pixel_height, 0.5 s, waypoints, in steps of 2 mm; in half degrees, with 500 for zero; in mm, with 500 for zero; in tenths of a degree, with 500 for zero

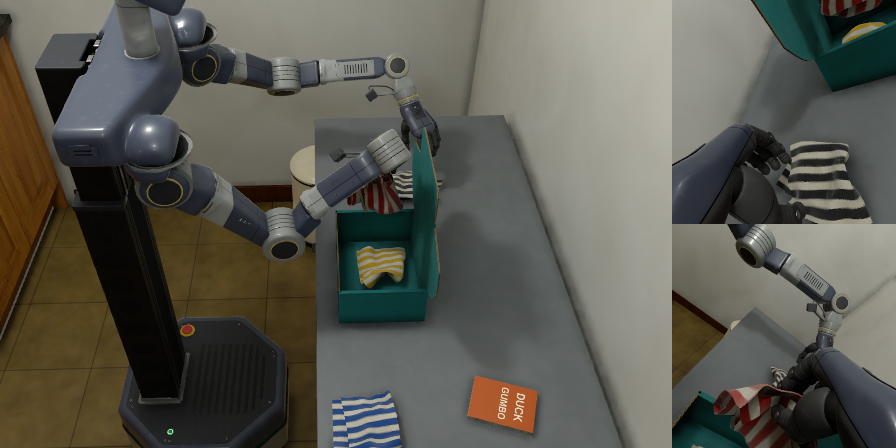R 84 1007 1213, 0 99 17, -1 -17 99, 1, tips 16 40 123, 22 54 125, 4 56 124, -13 50 121, -27 53 109. L 207 1141 1472, 1 100 -3, -55 3 84, 47, tips 15 -15 124, 21 -77 125, 4 -77 125, -13 -78 122, -28 -80 109. Base. Camera 2044, 0 69 72, 100 0 0

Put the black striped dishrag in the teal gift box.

R376176519497499500499t501513495i498492497m500497499r500500500l500501500 L414153451500501499501t500500500i500502500m500500500r500501500l500500500 B500499500
